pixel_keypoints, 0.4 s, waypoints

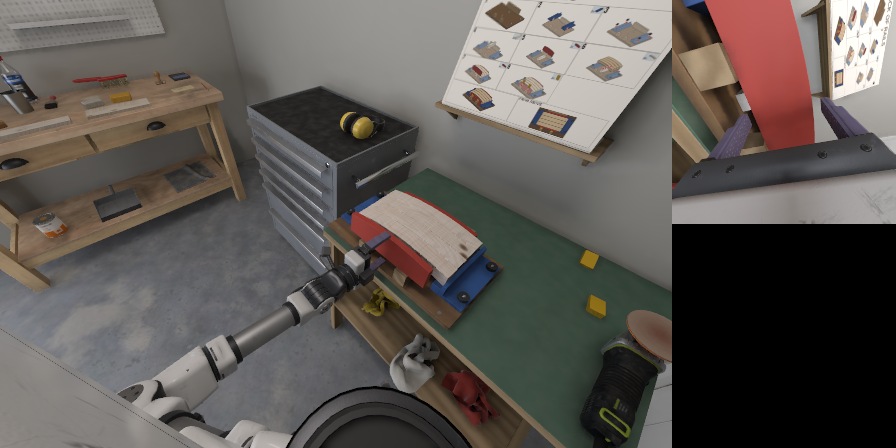R 127 70 717, 77 -46 45, 0 -70 -71, 98. Base. Head 22 45. Camera 663, 0 -71 -71

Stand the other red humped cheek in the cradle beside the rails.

R514573415542565438553517444 B500500500 E500500
